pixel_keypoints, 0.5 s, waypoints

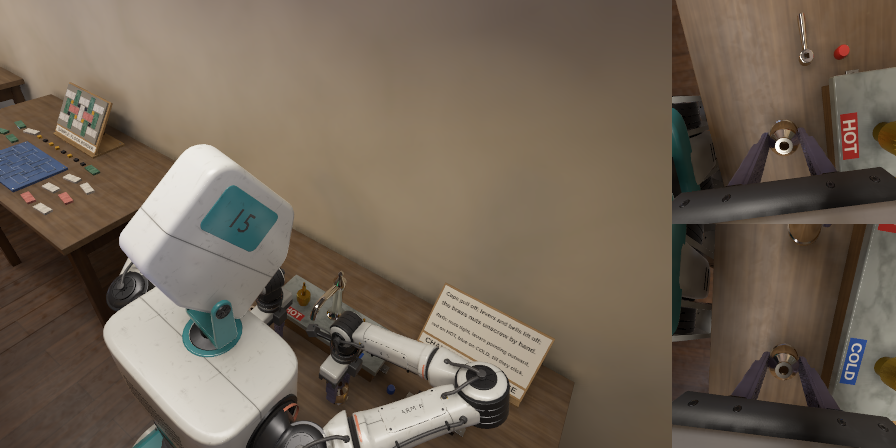R 6 424 1052, -7 76 65, 57 -50 65, 52. L -182 327 1143, -8 76 65, 57 -50 65, 52. Base. Camera 1886, 7 -76 -65

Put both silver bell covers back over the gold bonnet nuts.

R510663422498722429512693426 L433590430442623433426647436
